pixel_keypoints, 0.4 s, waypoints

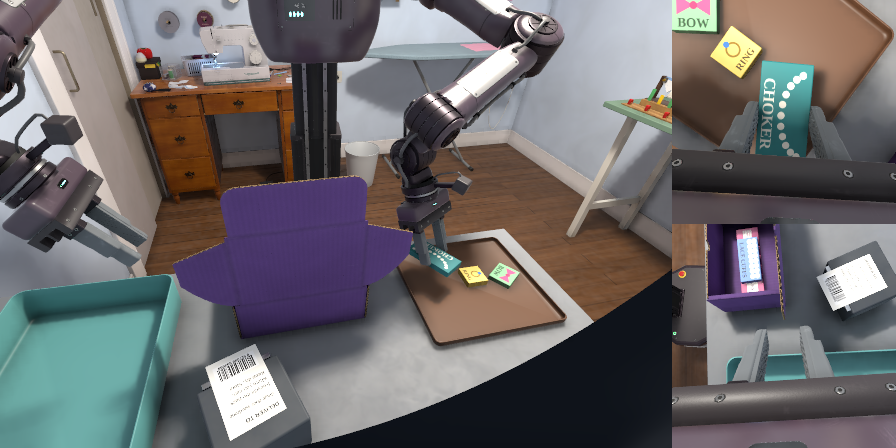R -272 30 470, 55 59 60, 21 60 -78, 30. L 199 58 720, 27 91 32, -73 41 -55, 48. Base. Camera 1371, 1 -80 -60

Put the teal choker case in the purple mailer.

R202445500301514500292551500 L575434465564528472591522437 B500500500
